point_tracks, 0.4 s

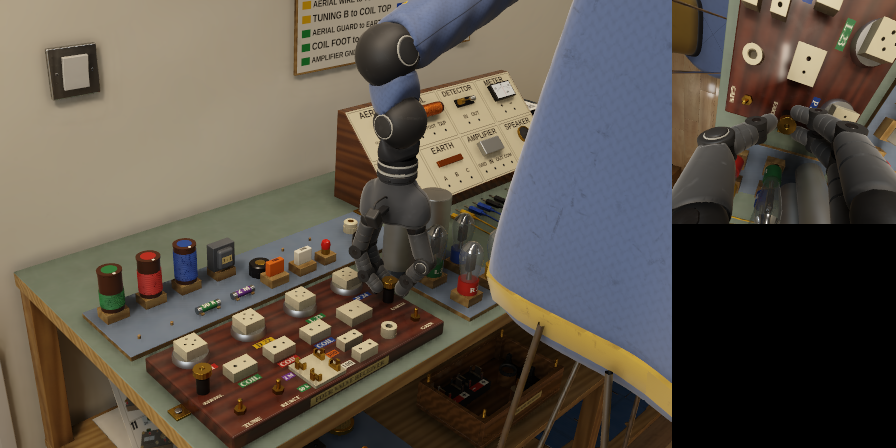R 88 89 1190, -1 89 45, -84 -26 48, 16, tips 0 -20 177, 15 18 178, -15 20 178. Base. Camera 670, 4 -89 -44
0: (394.2, 211.1, 1.136)
1: (400.6, 282.8, 1.182)
2: (380.5, 276.1, 1.199)
3: (0.000, -0.020, 0.177)
4: (0.015, 0.018, 0.178)
5: (-0.015, 0.020, 0.178)
base: (0.000, 0.000, 0.000)

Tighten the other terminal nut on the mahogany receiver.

0: (394.3, 211.0, 1.137)
1: (402.4, 283.3, 1.180)
2: (378.8, 275.5, 1.201)
3: (0.000, -0.023, 0.177)
4: (0.015, 0.022, 0.178)
5: (-0.015, 0.022, 0.178)
